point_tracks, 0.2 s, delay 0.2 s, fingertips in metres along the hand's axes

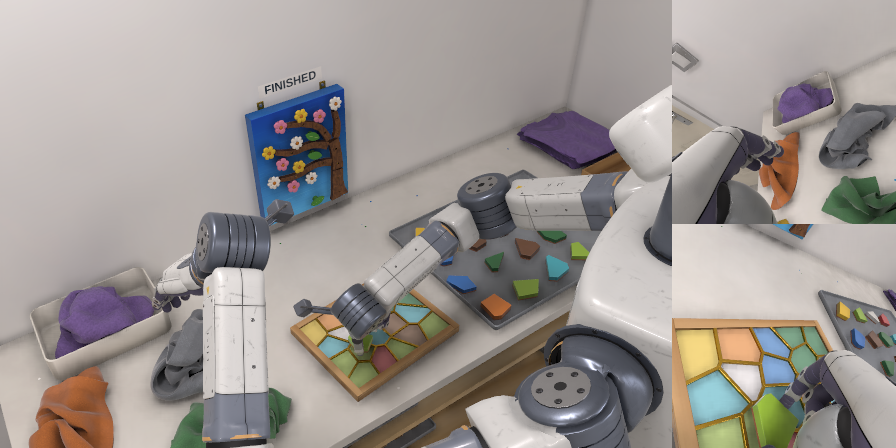R 51 228 1257, 5 77 63, 18 -63 75, 22, tips 15 21 124, 15 72 125, 6 45 62, -10 43 56, -22 42 51. L -183 128 915, 5 77 63, 79 36 -49, 96, tips 15 12 123, 21 -106 124, 4 -106 125, -12 -107 122, -28 -104 102. Base. Camera 1028, -5 -77 -63
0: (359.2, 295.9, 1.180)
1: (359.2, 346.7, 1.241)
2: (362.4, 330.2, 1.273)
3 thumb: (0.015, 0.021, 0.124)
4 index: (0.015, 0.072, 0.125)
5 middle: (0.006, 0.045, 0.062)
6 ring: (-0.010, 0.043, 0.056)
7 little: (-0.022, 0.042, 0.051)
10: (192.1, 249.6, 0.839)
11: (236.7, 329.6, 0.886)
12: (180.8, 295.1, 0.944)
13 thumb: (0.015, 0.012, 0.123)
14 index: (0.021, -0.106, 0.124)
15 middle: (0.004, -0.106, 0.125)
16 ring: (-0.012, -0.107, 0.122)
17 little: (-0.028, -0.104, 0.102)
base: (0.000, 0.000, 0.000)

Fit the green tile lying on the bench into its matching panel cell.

0: (360.7, 301.6, 1.186)
1: (360.8, 348.6, 1.252)
2: (362.9, 338.0, 1.273)
3 thumb: (0.015, 0.032, 0.122)
4 index: (0.016, 0.061, 0.123)
7 little: (-0.021, 0.041, 0.051)
10: (192.1, 249.5, 0.839)
11: (236.8, 329.6, 0.886)
12: (180.8, 295.0, 0.944)
